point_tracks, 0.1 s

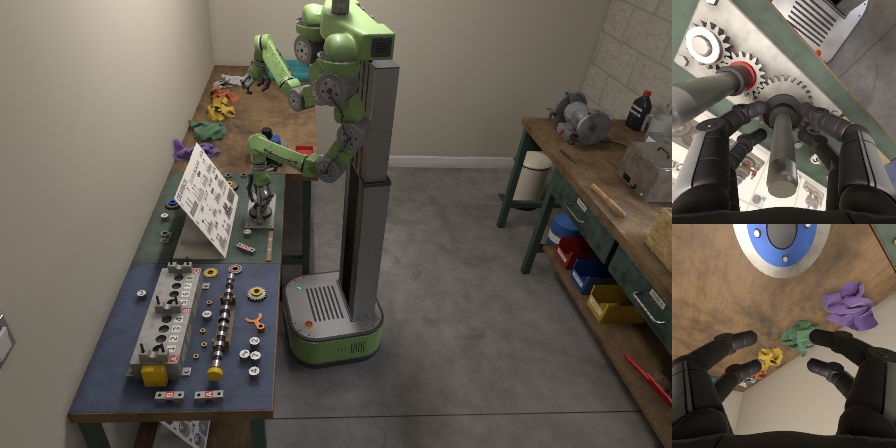R -383 -628 2374, -29 58 76, -75 36 -55, 52, tips 19 -34 134, 18 34 133, -18 34 134, -18 -34 134. L -307 -95 2055, -5 81 58, 68 45 -57, 36, tips 18 24 147, 18 -27 147, -18 -29 147, -18 25 147. Base. Camera 2023, 5 -81 -58
0: (257.8, 68.3, 2.282)
1: (259.8, 87.4, 2.394)
2: (246.9, 90.7, 2.354)
3: (0.019, -0.034, 0.134)
4: (0.018, 0.034, 0.133)
5: (-0.018, 0.034, 0.134)
6: (-0.018, -0.034, 0.134)
10: (258.2, 174.0, 1.985)
11: (263.5, 202.6, 2.039)
12: (255.3, 196.8, 2.071)
13: (0.018, 0.024, 0.147)
14: (0.018, -0.027, 0.147)
15: (-0.018, -0.029, 0.147)
16: (-0.018, 0.025, 0.147)
base: (0.000, 0.000, 0.000)

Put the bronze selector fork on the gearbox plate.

0: (257.8, 68.3, 2.282)
1: (259.9, 87.4, 2.394)
2: (247.0, 90.7, 2.354)
3: (0.019, -0.034, 0.133)
5: (-0.018, 0.034, 0.133)
6: (-0.018, -0.033, 0.133)
10: (258.0, 173.4, 1.984)
11: (263.2, 202.0, 2.038)
12: (255.4, 196.4, 2.069)
14: (0.018, -0.025, 0.147)
15: (-0.018, -0.024, 0.147)
16: (-0.018, 0.024, 0.147)
